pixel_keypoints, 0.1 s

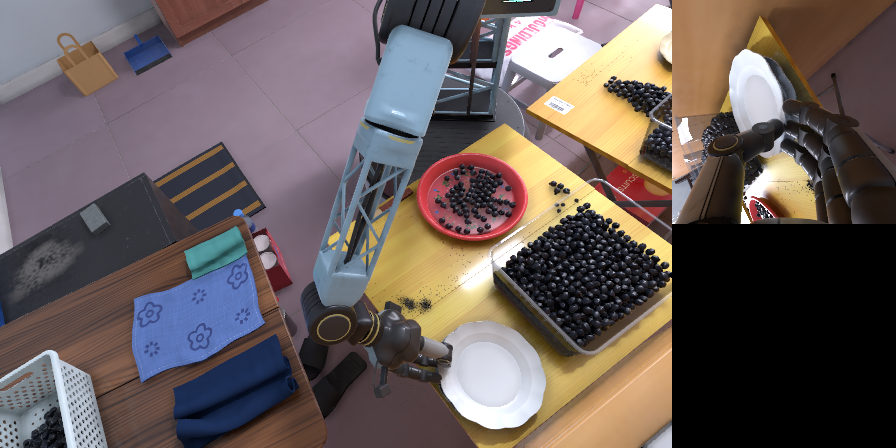R 198 266 798, 76 45 47, -61 27 74, 0, tips 0 -12 174, 30 6 177, 0 9 178, -30 6 176. Camera 896, -18 -52 -84

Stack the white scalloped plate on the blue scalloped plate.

R562673490604702501596702500t500523488i500489495m500486493r500488494
